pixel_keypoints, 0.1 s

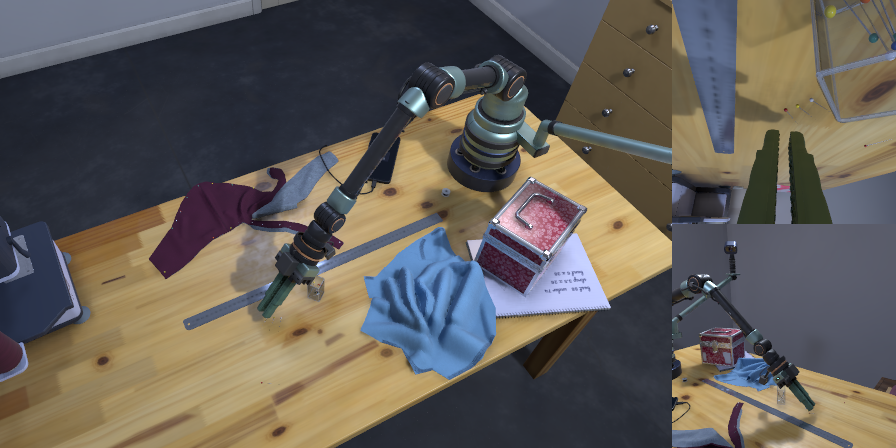R -141 171 1099, -55 79 28, 61 61 -51, 8. Camera 1771, 3 -61 -79

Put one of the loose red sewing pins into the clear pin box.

R460564508424623509433640506
